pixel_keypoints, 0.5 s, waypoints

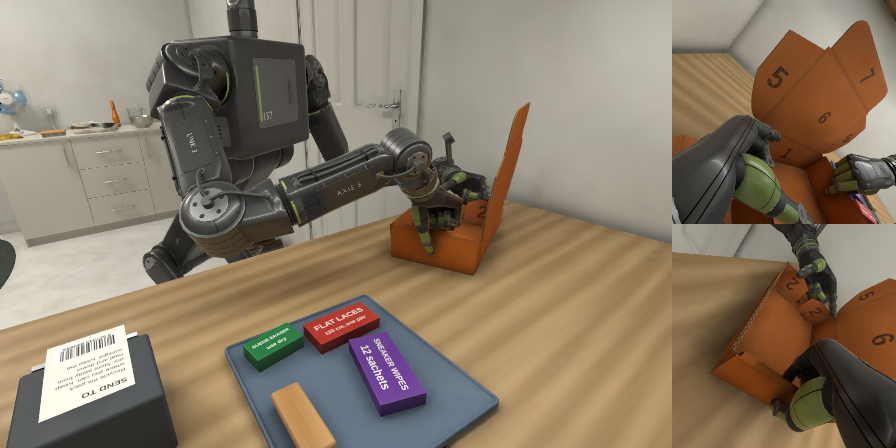R 187 40 703, 16 94 29, 59 -33 74, 4, tips 15 32 124, 16 58 124, 7 45 59, -10 43 56, -22 42 51. L 301 -69 855, -51 44 -74, -86 -16 49, 70, tips 15 12 123, 15 -101 125, 6 -43 74, -10 -40 66, -22 -39 60. Base. Camera 349, -3 -93 -38

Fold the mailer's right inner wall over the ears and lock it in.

R590436495592529499596524493t501505499i500497500m500499506r500500502l501499501 L638430499606453501648460497t500500500i500496498m500499500l501500499 B500500500
